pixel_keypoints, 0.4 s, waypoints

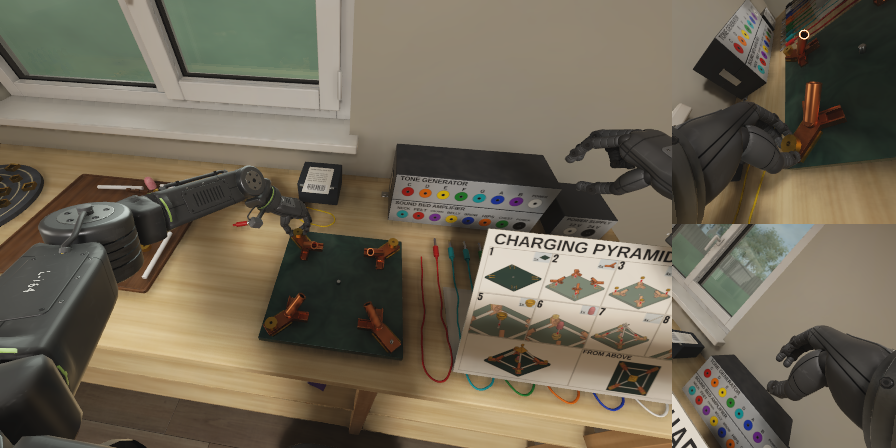R 349 -76 415, -19 5 98, -22 -98 1, 28, tips 13 19 105, 20 59 105, 5 60 105, -8 34 55, -18 33 50. L -103 18 774, 0 66 75, -96 21 -19, 17, tips 15 -25 104, 20 -57 106, 4 -51 104, -9 -36 47, -19 -35 43. Base. Head 8 48. Camera 630, 0 -67 -75

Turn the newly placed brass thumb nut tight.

R858379497748445497740395498t500500500i500499500r500500499l500500500 L455461498453513497469508498t499501500i500498500m500498500r500500500l502501501 B500500500 E501500
